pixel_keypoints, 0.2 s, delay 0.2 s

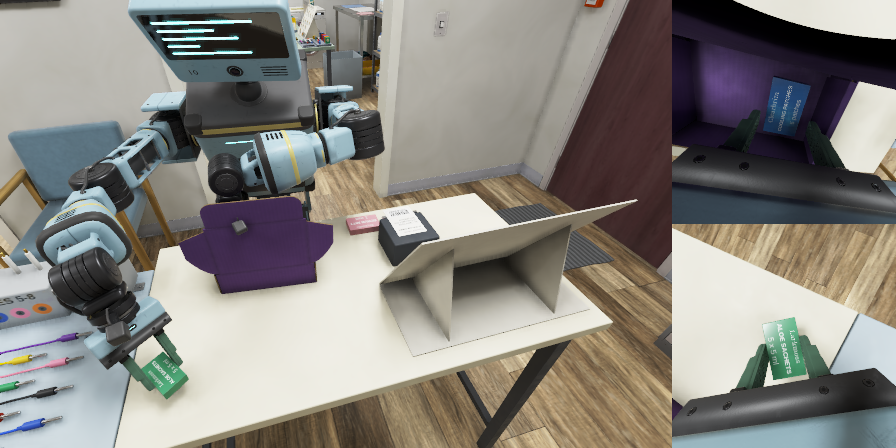R -307 259 587, 36 86 37, -60 51 -61, 43. L -220 62 811, 2 78 62, -99 11 -10, 64. Base. Camera 618, -2 -78 -62

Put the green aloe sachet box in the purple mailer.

R289586558340646549312679558 L405458486395525483434515492
